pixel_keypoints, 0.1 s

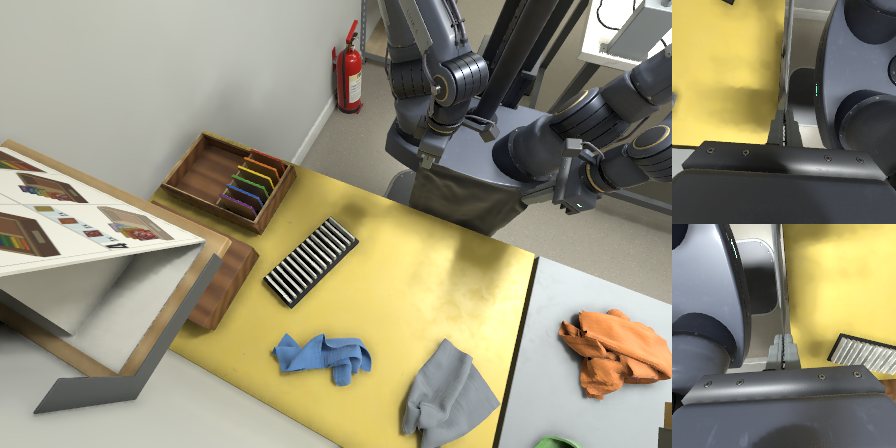R 211 -144 722, 4 42 91, -43 82 -36, 2. L 416 -57 674, -35 22 91, 43 -83 36, 2. Base. Camera 801, -4 -42 -91

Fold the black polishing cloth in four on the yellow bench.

R602357520590407515588414519 L747435521690459516688468520 B500500500
